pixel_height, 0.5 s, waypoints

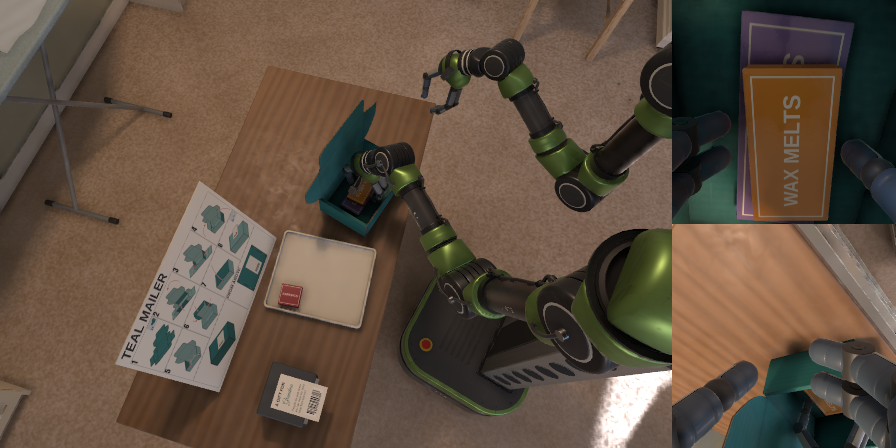R 245 1023 769, -36 93 -9, 58 15 -80, 31, tips 0 -25 145, 12 24 147, -12 24 146. L 65 1163 580, 0 100 0, -84 0 55, 68, tips 0 45 146, 12 -41 147, -12 -41 147. Base. Camera 1197, -1 93 37, 100 1 0

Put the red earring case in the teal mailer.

R431100174501500499500t500500500i500500500m500500500 L364179086500500500499t500499500i500499500m500499500 B500500500
